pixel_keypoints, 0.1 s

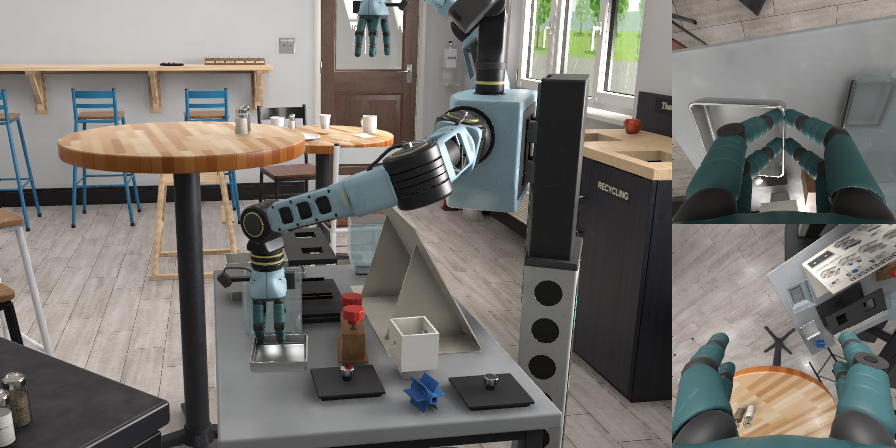R 94 -440 1897, 0 97 26, -35 24 -91, 112, tips 19 -66 131, 19 66 131, -19 66 131, -19 -66 131. L -120 206 1380, 2 96 26, -2 -26 96, 0, tips 19 6 129, 19 -6 130, -19 -6 130, -19 6 130. Base. Camera 633, 1 -97 -26

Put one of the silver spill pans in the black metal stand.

R536168500543240500528242500 L448518509459605509456611510t500472480i500541463m500541463r500460464 B500500500
